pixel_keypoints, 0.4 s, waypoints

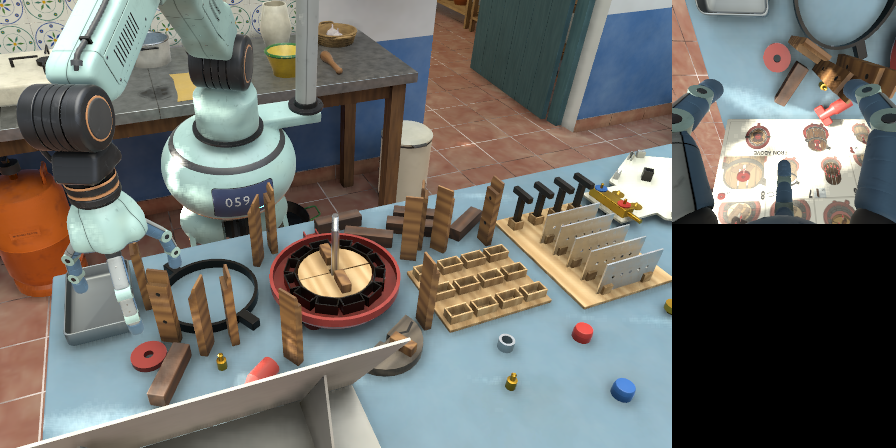R -280 88 730, 5 81 59, 99 5 -14, 130, tips 0 -74 146, 63 36 147, -63 37 147. Base. Camera 687, 1 -81 -59

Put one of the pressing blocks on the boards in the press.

R288607611266688599355700601t500500500i500500500m499500500 B500500500
